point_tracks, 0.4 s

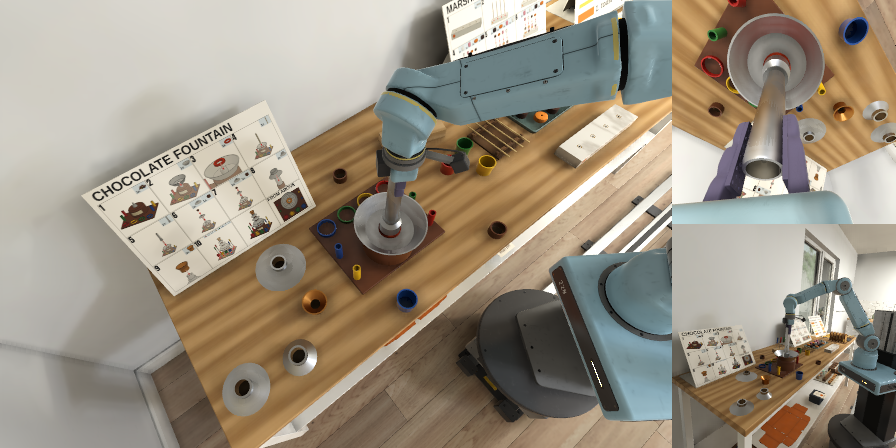R 117 -66 627, 7 50 86, 6 86 -50, 29. Camera 1555, -7 -50 -87
0: (404.3, 142.1, 0.524)
1: (395.7, 177.1, 0.640)
2: (399.7, 198.3, 0.615)

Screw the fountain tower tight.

0: (396.6, 140.7, 0.528)
1: (394.7, 183.2, 0.634)
2: (387.5, 189.5, 0.628)
